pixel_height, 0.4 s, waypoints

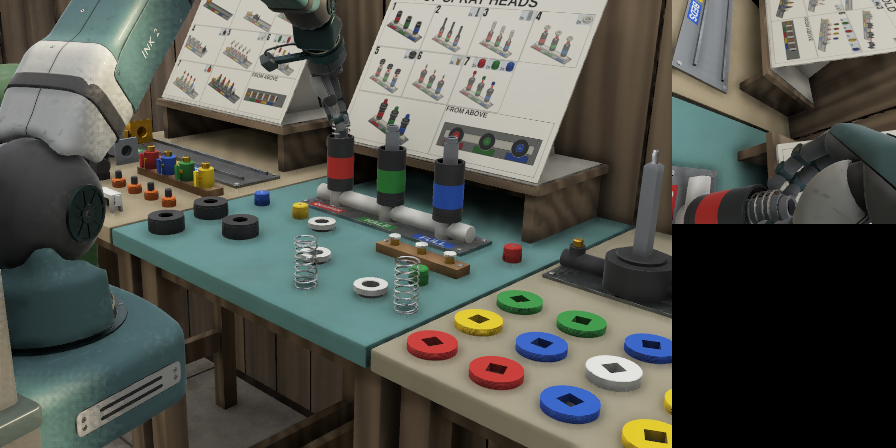R 9 267 1333, 32 95 2, -3 -2 100, 26, tips 15 25 124, 24 67 125, 6 67 125. Base. Camera 413, 0 32 95, 100 -1 0

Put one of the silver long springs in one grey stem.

R339126140500500500485t500508499i498495499m501495499 B500500500
